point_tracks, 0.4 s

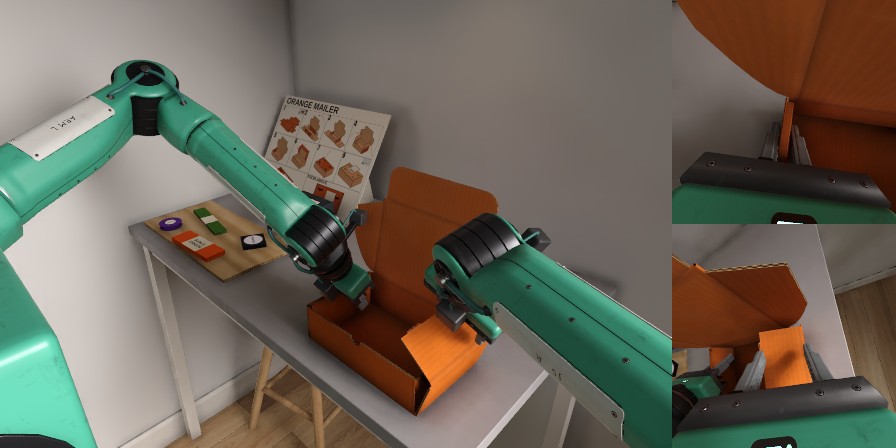R 181 135 649, 17 49 86, 64 60 -47, 56. L 39 140 850, 34 58 74, 67 40 -62, 14. Base. Camera 525, -2 -90 -44
0: (470.2, 287.2, 0.546)
1: (442.7, 300.2, 0.667)
2: (484.3, 337.7, 0.631)
10: (334.0, 265.2, 0.761)
11: (362.4, 303.4, 0.839)
12: (349.4, 294.0, 0.860)
base: (0.000, 0.000, 0.000)

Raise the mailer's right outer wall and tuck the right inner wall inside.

0: (452.9, 308.6, 0.585)
1: (437.2, 323.9, 0.701)
2: (476.4, 355.3, 0.663)
10: (333.5, 275.5, 0.767)
11: (362.6, 309.1, 0.849)
12: (350.8, 300.4, 0.868)
base: (0.000, 0.000, -0.001)
